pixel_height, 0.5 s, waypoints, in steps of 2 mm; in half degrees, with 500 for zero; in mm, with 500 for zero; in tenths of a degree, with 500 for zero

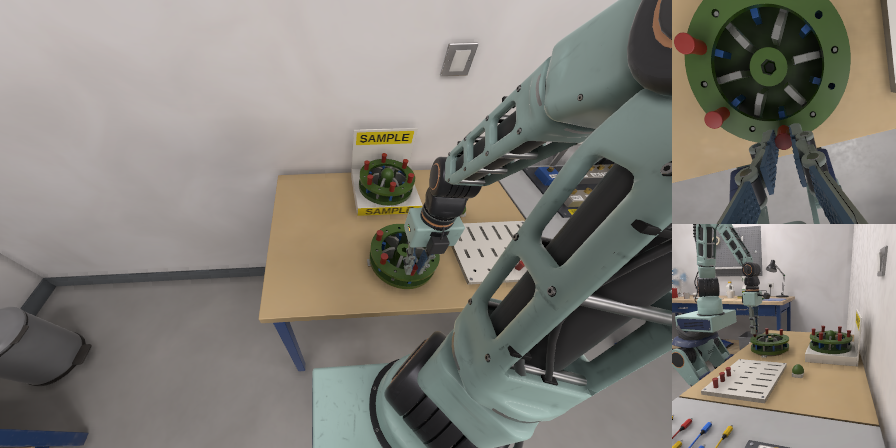R 195 557 335, -1 100 0, 100 1 5, 17. Base. Camera 1462, 0 76 65, 100 0 0

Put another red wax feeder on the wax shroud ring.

R413267449501500501483 B500500500
